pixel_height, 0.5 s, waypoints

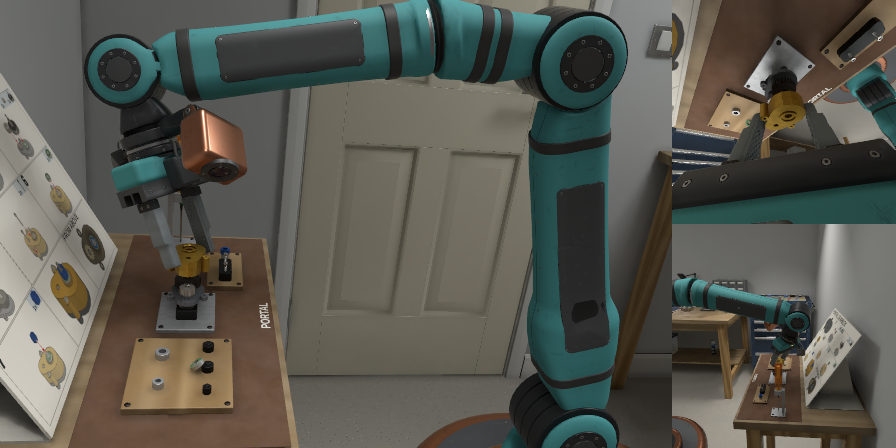R -147 345 740, 39 89 -23, 51 0 86, 51. Camera 433, 4 36 93, 99 -11 0

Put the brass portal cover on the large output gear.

R187274054500499500490
